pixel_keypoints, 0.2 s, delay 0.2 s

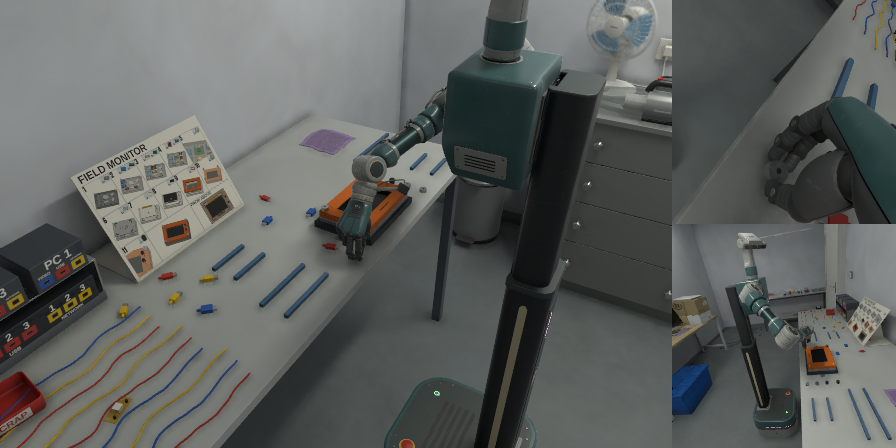R 60 76 1477, 2 82 57, -41 52 -75, 14, tips 15 33 124, 24 62 125, 6 61 126, -10 43 56, -22 42 51. Base. Camera 1715, -2 -82 -57

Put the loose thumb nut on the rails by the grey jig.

R522485500525535502518548498t500497500i500504500m500502500r500500500l501499501 B500500500
